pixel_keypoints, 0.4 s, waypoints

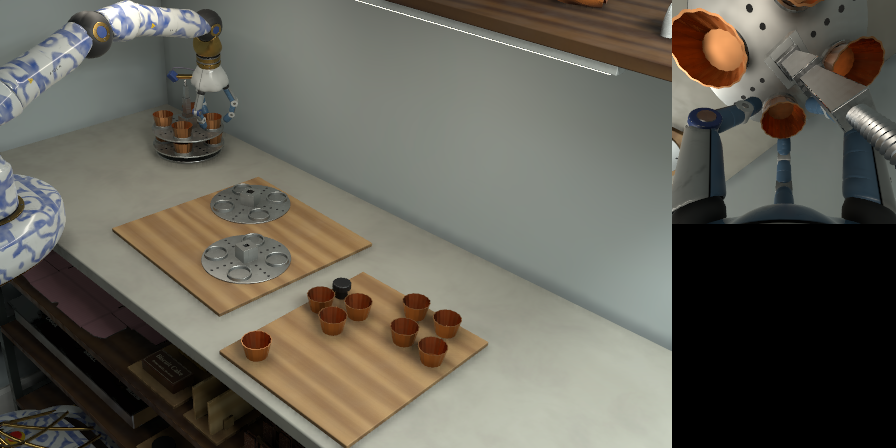R -318 -274 2073, -5 78 62, 44 -54 71, 57, tips 0 -37 147, 32 18 147, -32 18 146. Base. Camera 917, 4 -86 -50

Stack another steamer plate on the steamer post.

R376271470371347472389322474t500500500i500500500m500500500 B500500500
